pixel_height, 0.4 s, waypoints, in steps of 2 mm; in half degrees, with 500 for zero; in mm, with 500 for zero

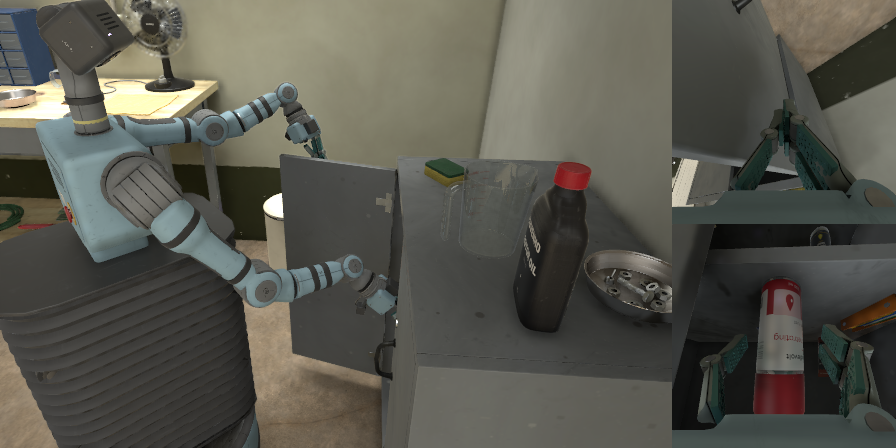R 205 797 869, 76 64 -10, 12 1 99, 90. L -39 534 1255, 47 85 -25, 64 -13 75, 0. Camera 1368, 0 51 86, 100 0 0

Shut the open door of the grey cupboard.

R362305309503460480500 L322165417500500499500
